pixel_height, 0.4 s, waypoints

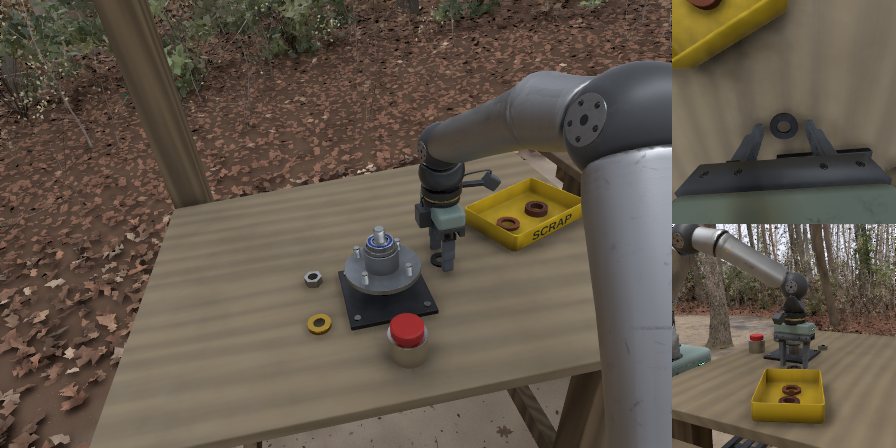R 135 521 658, 0 100 0, 13 0 -99, 60. Base. Camera 539, -7 54 84, 99 13 0

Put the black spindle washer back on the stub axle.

R440254013500500500500 B500500500
